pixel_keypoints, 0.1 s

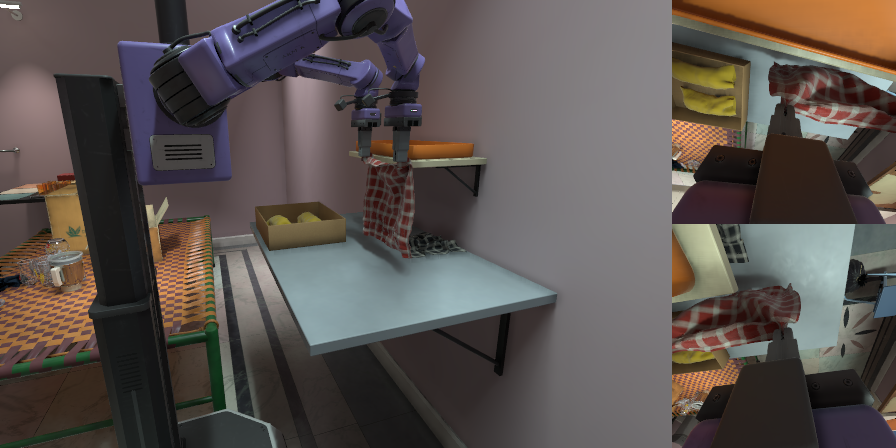R 159 -167 894, -1 97 25, 38 23 -90, 3. L 85 -214 1075, -1 97 25, 38 23 -90, 3. Base. Camera 1191, -1 -97 -26

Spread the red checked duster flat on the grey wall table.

R559337499556411498560412505 L523340498525403504522403497 B500500500
